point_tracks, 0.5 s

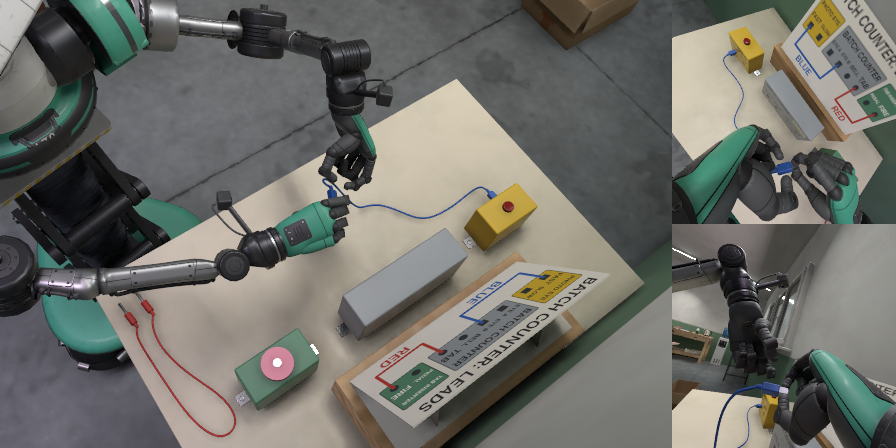R 6 -31 1058, 54 -24 81, 73 -34 -59, 0, tips 17 36 106, 19 54 108, 6 45 63, -10 43 55, -22 42 50. L 1 -63 1039, -48 86 16, -67 -24 -70, 13, tips 17 -27 106, 17 -67 108, 7 -44 74, -10 -40 66, -21 -40 59. Base. Camera 1202, 8 -41 -91
0: (298.8, 221.6, 0.961)
1: (334.5, 207.3, 1.064)
2: (342.8, 203.2, 1.052)
3: (0.017, 0.036, 0.106)
4: (0.019, 0.054, 0.108)
5: (0.006, 0.045, 0.063)
6: (-0.010, 0.043, 0.055)
7: (-0.022, 0.042, 0.050)
10: (369.2, 125.2, 1.020)
11: (329.2, 183.8, 1.028)
12: (342.0, 189.3, 1.051)
13: (0.017, -0.027, 0.106)
14: (0.017, -0.067, 0.108)
15: (0.007, -0.044, 0.074)
16: (-0.010, -0.040, 0.066)
17: (-0.021, -0.040, 0.059)
base: (0.000, 0.000, 0.000)

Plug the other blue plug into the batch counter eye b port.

0: (298.9, 221.3, 0.961)
1: (334.6, 207.0, 1.064)
2: (342.9, 202.9, 1.052)
3: (0.018, 0.043, 0.103)
4: (0.020, 0.046, 0.103)
6: (-0.010, 0.043, 0.056)
10: (357.9, 139.5, 1.057)
11: (321.9, 197.4, 1.057)
12: (331.1, 201.7, 1.074)
13: (0.017, -0.031, 0.105)
14: (0.018, -0.062, 0.106)
16: (-0.010, -0.041, 0.065)
